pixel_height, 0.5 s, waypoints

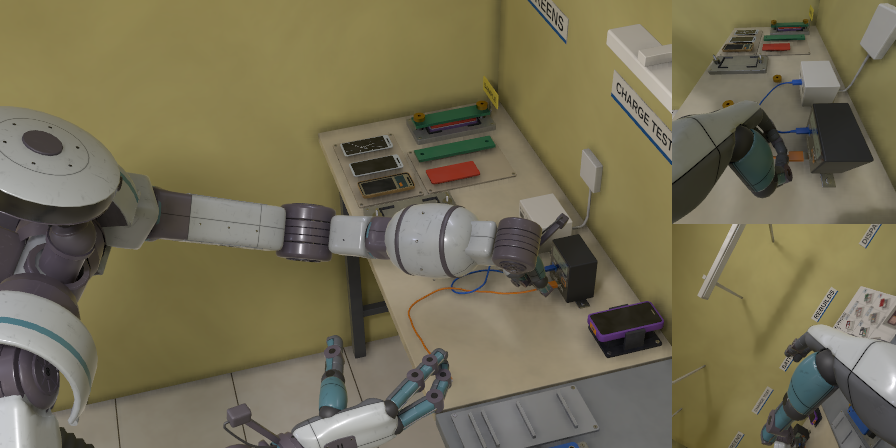R -3 981 944, 33 -8 94, 94 -5 -34, 119, tips 21 -14 152, 30 130 154, 6 130 155. L 314 1448 1556, 49 87 0, 47 -26 -84, 0, tips 25 -49 133, 28 -65 136, 8 -56 78. Base. Camera 1483, -4 63 78, 100 7 0

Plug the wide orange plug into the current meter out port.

R384355502 L541288035506500499500t501491495i502510493m500500500 B500500500
